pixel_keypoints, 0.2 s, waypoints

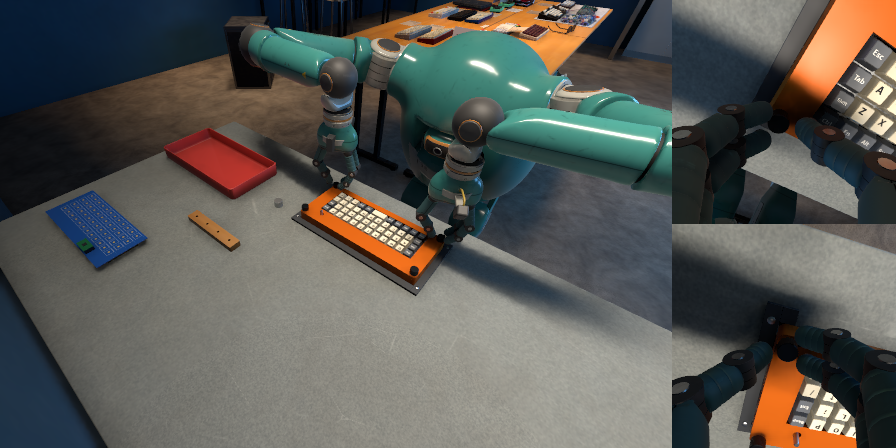R 0 -106 765, -2 72 70, 93 27 -24, 16, tips 0 -17 145, 12 16 146, -12 16 147. L 210 17 642, -1 72 69, -98 -15 14, 16, tips 0 17 146, 12 -16 147, -12 -16 147. Base. Camera 501, 1 -72 -69

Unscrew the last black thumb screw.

R501363501494426510505438491t500500500i500500500m500501500 L620438501594503513613517491t500500500i500500500m500500500 B500500500
